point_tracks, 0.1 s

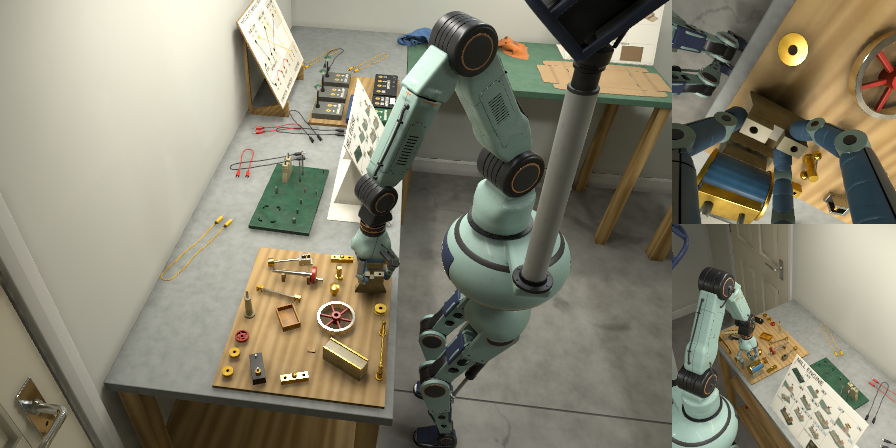R 80 127 1290, -3 77 64, -100 -2 -2, 35, tips 0 -46 146, 14 7 146, -13 6 146. Base. Camera 1853, 3 -76 -65
0: (370.5, 237.8, 1.213)
1: (377.8, 274.0, 1.290)
2: (356.0, 273.6, 1.289)
3: (0.000, -0.046, 0.146)
4: (0.014, 0.007, 0.146)
5: (-0.013, 0.006, 0.146)
base: (0.000, 0.000, 0.000)

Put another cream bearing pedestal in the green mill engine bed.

0: (370.5, 237.7, 1.212)
1: (374.7, 273.9, 1.290)
2: (359.1, 273.6, 1.289)
3: (0.000, -0.038, 0.145)
4: (0.001, 0.002, 0.139)
5: (0.001, 0.001, 0.139)
